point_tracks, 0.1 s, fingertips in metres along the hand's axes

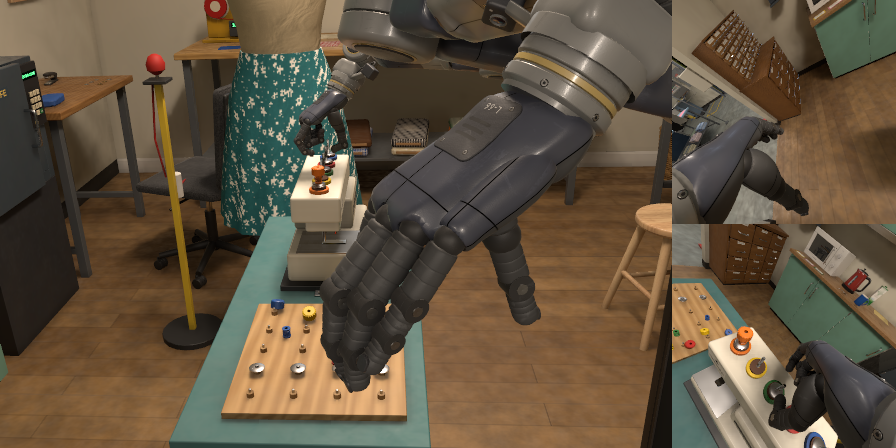R -28 -144 1420, 9 96 28, -93 17 -31, 23, tips 17 21 106, 17 73 108, 6 44 68, -10 42 59, -22 40 53. L 59 60 392, 4 92 39, 95 -16 27, 96, tips 15 12 123, 21 -106 124, 4 -106 125, -13 -107 122, -28 -104 102. Base. Camera 661, -4 -92 -39
0: (316.8, 98.1, 1.387)
1: (331.5, 153.7, 1.426)
2: (312.5, 156.6, 1.413)
3 thumb: (0.017, 0.021, 0.106)
4 index: (0.017, 0.073, 0.108)
5 middle: (0.006, 0.044, 0.068)
6 ring: (-0.010, 0.042, 0.059)
7 little: (-0.022, 0.040, 0.053)
10: (440.9, 124.7, 0.345)
11: (522.6, 305.8, 0.408)
12: (342.8, 345.1, 0.376)
13 thumb: (0.015, 0.012, 0.123)
14 index: (0.021, -0.106, 0.124)
15 middle: (0.004, -0.106, 0.125)
16 ring: (-0.013, -0.107, 0.122)
17 little: (-0.028, -0.104, 0.102)
base: (0.000, 0.000, 0.000)

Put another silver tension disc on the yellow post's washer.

0: (319.8, 91.9, 1.353)
1: (335.0, 149.0, 1.392)
2: (315.1, 151.9, 1.379)
3 thumb: (0.016, 0.019, 0.106)
4 index: (0.017, 0.074, 0.107)
5 middle: (0.006, 0.044, 0.074)
6 ring: (-0.010, 0.039, 0.063)
7 little: (-0.022, 0.039, 0.057)
10: (441.4, 124.6, 0.345)
11: (523.0, 305.6, 0.408)
12: (343.2, 345.1, 0.376)
